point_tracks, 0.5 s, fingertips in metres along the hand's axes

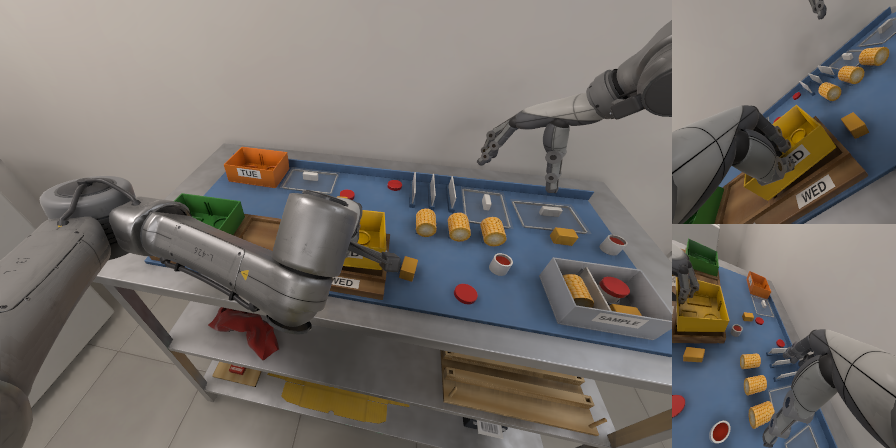R 324 -95 522, 0 74 67, -58 -55 61, 104, tips 9 -10 133, 25 112 135, 6 113 135, -11 113 131. L 16 44 533, -1 59 81, -21 79 -57, 0, tips 17 -44 133, 25 -57 135, 6 -60 135, -11 -47 60. Base. Head 0 42. Camera 494, 0 -74 -67
0: (547.6, 102.2, 0.441)
1: (550.2, 186.5, 0.484)
2: (484.5, 156.2, 0.559)
3 thumb: (0.009, -0.010, 0.133)
4 index: (0.025, 0.112, 0.135)
5 middle: (0.006, 0.113, 0.135)
6 ring: (-0.011, 0.113, 0.131)
10: (346.4, 205.7, 0.435)
11: (342.6, 251.8, 0.527)
12: (344.8, 242.7, 0.538)
13 thumb: (0.017, -0.044, 0.133)
14 index: (0.025, -0.057, 0.135)
15 middle: (0.006, -0.060, 0.135)
16 ring: (-0.011, -0.047, 0.060)
base: (0.000, 0.000, 0.000)
head: (-0.002, 0.732)

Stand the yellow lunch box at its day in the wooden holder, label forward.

0: (547.6, 102.2, 0.441)
1: (550.3, 186.4, 0.484)
2: (484.5, 156.2, 0.559)
5 middle: (0.007, 0.113, 0.135)
10: (342.5, 214.0, 0.433)
11: (341.3, 253.7, 0.531)
12: (344.4, 244.3, 0.541)
13 thumb: (0.017, -0.080, 0.113)
14 index: (0.020, -0.037, 0.125)
15 middle: (0.005, -0.037, 0.120)
16 ring: (-0.011, -0.046, 0.060)
